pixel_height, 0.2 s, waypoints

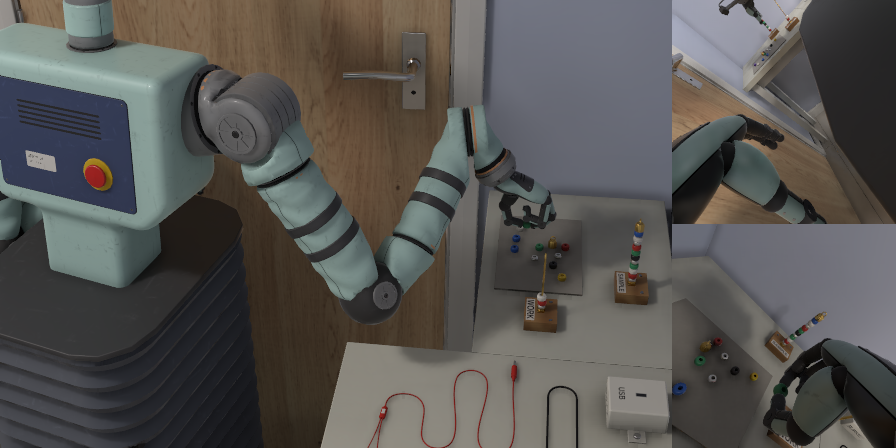R 262 999 1404, 0 100 1, 97 0 -24, 4, tips 14 27 90, 16 49 91, 6 37 56. L -328 1021 1592, 0 100 0, -100 0 0, 81, tips 13 10 103, 18 -89 104, 3 -90 105. Base. Camera 1102, -2 57 82, 100 4 0

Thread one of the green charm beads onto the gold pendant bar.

R534228130499499500497t500502499i500497499m500500500 L171188081500500500500t500500500 B500500500
